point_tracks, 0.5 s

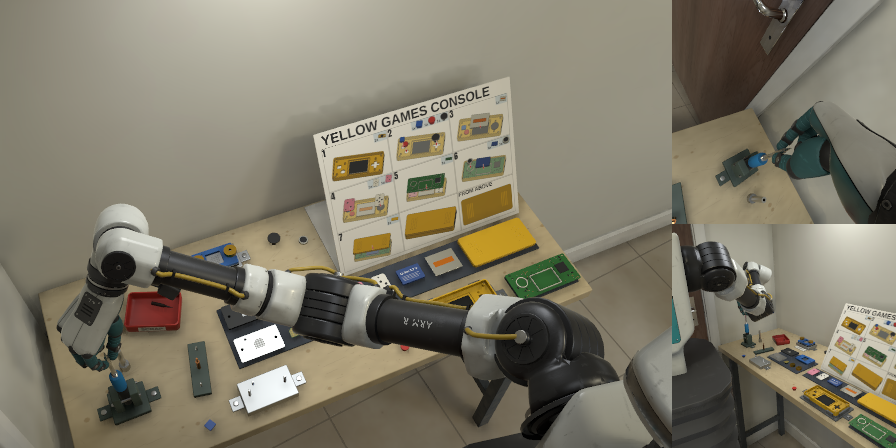R -353 207 1090, -4 60 80, -54 66 -52, 0, tips 15 39 125, 16 57 125, 7 44 71, -10 40 63, -21 39 57. Base. Camera 1993, 4 -59 -80
0: (87.8, 319.0, 0.993)
1: (111.3, 351.9, 1.095)
2: (102.2, 361.8, 1.084)
3: (0.015, 0.039, 0.125)
4: (0.016, 0.057, 0.125)
5: (0.007, 0.044, 0.071)
6: (-0.010, 0.040, 0.063)
7: (-0.021, 0.039, 0.057)
base: (0.000, 0.000, 0.000)

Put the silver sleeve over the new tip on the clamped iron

0: (87.9, 319.1, 0.994)
1: (115.2, 347.8, 1.099)
2: (98.2, 366.2, 1.080)
3: (0.015, 0.024, 0.125)
4: (0.015, 0.069, 0.126)
5: (0.007, 0.044, 0.073)
6: (-0.010, 0.040, 0.065)
7: (-0.021, 0.039, 0.059)
